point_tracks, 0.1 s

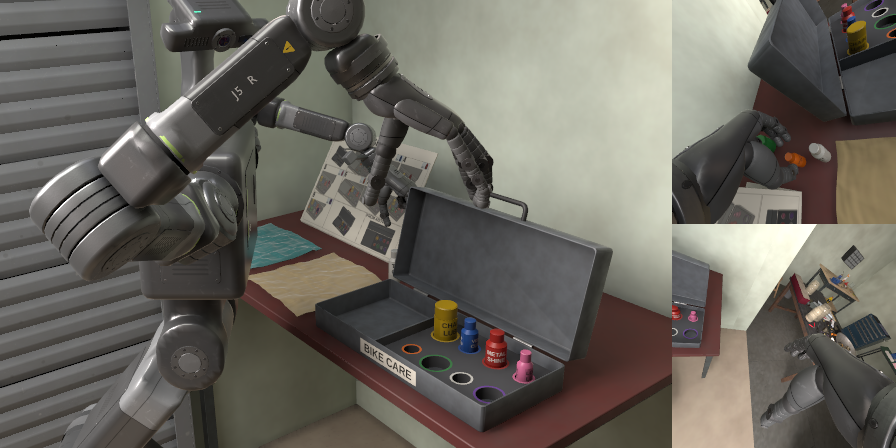R 97 -33 814, 2 94 34, 100 -3 1, 96, tips 15 -12 123, 21 106 124, 4 106 125, -13 107 122, -28 104 102. L 148 -3 1755, 1 95 31, -89 -13 43, 36, tips 15 -21 124, 24 -72 126, 6 -72 126, -10 -40 66, -22 -39 60. Base. Camera 736, -2 -94 -34
0: (424.8, 83.7, 0.773)
1: (370.5, 194.5, 0.813)
2: (475.3, 191.4, 0.815)
3: (0.015, -0.012, 0.123)
4: (0.021, 0.106, 0.124)
5: (0.004, 0.106, 0.125)
6: (-0.013, 0.107, 0.122)
7: (-0.028, 0.104, 0.102)
10: (397.9, 172.8, 1.717)
11: (386.3, 220.3, 1.767)
12: (408.1, 223.3, 1.743)
13: (0.015, -0.021, 0.124)
14: (0.024, -0.072, 0.126)
15: (0.006, -0.072, 0.126)
16: (-0.010, -0.040, 0.066)
17: (-0.022, -0.039, 0.060)
base: (0.000, 0.000, 0.000)

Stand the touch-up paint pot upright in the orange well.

0: (424.5, 83.7, 0.773)
1: (370.2, 194.5, 0.813)
2: (475.1, 191.3, 0.815)
10: (408.2, 184.5, 1.739)
11: (396.8, 230.6, 1.791)
12: (418.7, 233.8, 1.767)
13: (0.015, -0.021, 0.125)
14: (0.024, -0.072, 0.125)
15: (0.006, -0.073, 0.126)
16: (-0.010, -0.041, 0.066)
17: (-0.021, -0.039, 0.059)
